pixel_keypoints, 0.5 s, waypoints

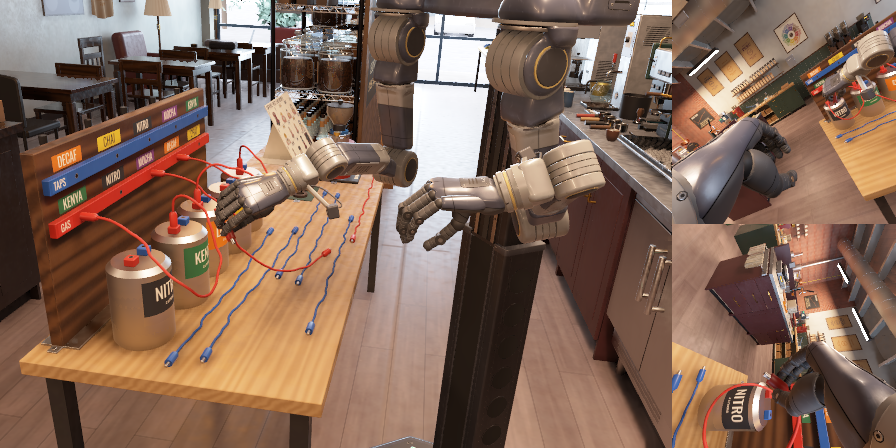R -210 8 1129, -71 58 41, -47 6 -88, 12, tips 16 34 124, 21 62 126, 4 61 126, -13 54 122, -28 56 109. L 126 18 869, -50 75 44, 86 49 14, 26, tips 15 -26 124, 21 -67 126, 4 -67 125, -12 -68 122, -28 -69 110. Base. Camera 734, 4 -93 -37

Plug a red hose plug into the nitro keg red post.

R394444506352484496347486504t502522492i499486495m501491496r500500500 L628424500593526500569506500t500500500m500499500r500499499l500500500 B500500500
